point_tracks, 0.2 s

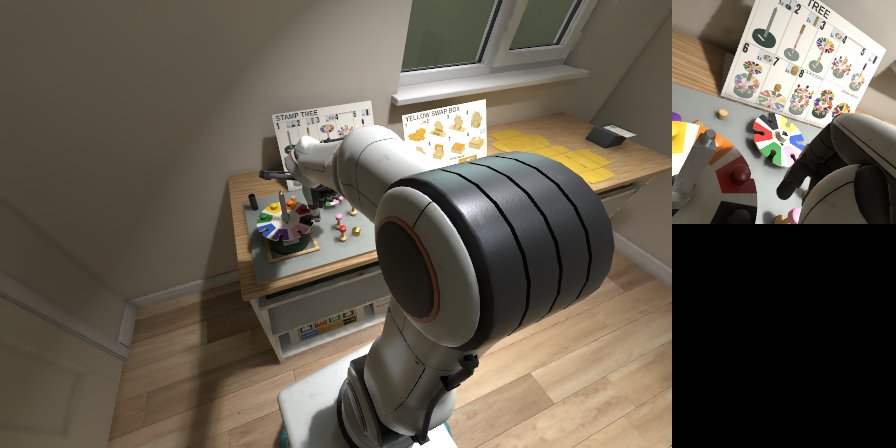R -53 -45 804, 0 69 72, 15 -71 69, 21, tips 21 36 177, 22 97 178, 9 61 104, -14 57 93, -31 55 84. Camera 688, 0 -69 -72
0: (315.8, 176.8, 0.718)
1: (316.6, 213.0, 0.790)
2: (319.1, 204.1, 0.818)
3: (0.021, 0.036, 0.177)
4: (0.022, 0.097, 0.178)
5: (0.009, 0.061, 0.104)
6: (-0.014, 0.057, 0.093)
7: (-0.031, 0.055, 0.084)

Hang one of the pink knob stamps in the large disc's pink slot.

0: (329.8, 178.3, 0.742)
1: (328.6, 213.2, 0.815)
2: (331.9, 204.8, 0.842)
4: (0.022, 0.096, 0.178)
5: (0.009, 0.061, 0.106)
7: (-0.030, 0.055, 0.084)
